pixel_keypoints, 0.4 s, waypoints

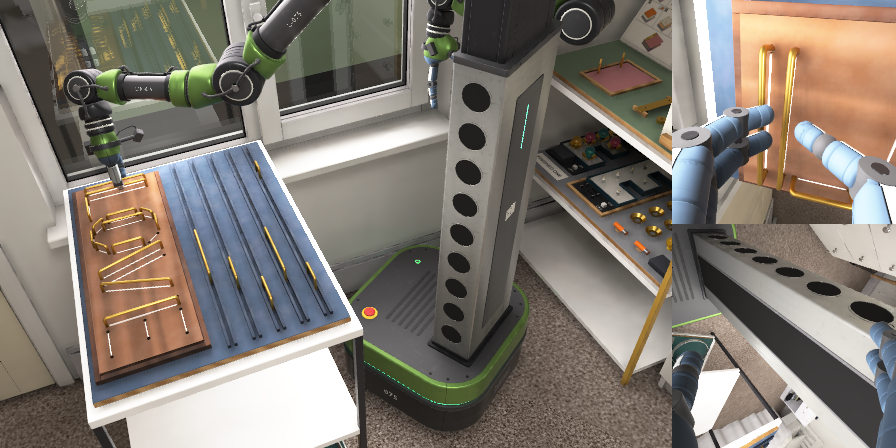R 306 -337 1622, 38 93 0, 69 -28 -67, 126, tips 0 -75 146, 12 74 147, -12 74 147. L -513 -106 1508, -2 60 80, 36 75 -55, 16, tips 0 17 145, 12 -16 146, -12 -16 147. Base. Camera 1754, -5 -75 -67

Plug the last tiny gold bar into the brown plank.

R602235500 L306361499320424499324402502t500503500i500497500m500497500 B500500500
